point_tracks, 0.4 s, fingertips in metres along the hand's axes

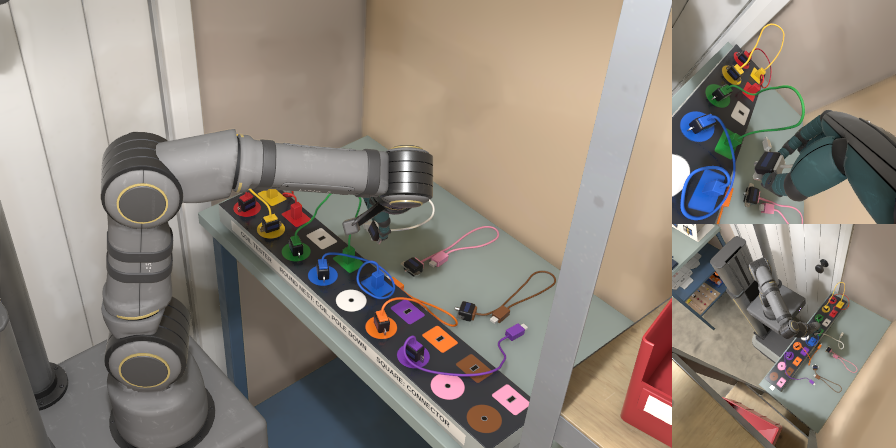R 63 2 1290, 12 67 73, -32 -67 67, 10, tips 13 24 104, 12 56 105, 6 38 53. Base. Camera 1838, 1 -76 -65
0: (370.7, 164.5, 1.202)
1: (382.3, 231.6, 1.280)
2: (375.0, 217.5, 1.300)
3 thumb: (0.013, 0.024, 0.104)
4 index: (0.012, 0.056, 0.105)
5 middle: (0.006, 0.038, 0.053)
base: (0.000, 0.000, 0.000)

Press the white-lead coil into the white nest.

0: (319.1, 211.1, 1.185)
1: (356.8, 263.5, 1.265)
2: (350.9, 254.5, 1.279)
3 thumb: (0.014, 0.039, 0.100)
4 index: (0.015, 0.042, 0.101)
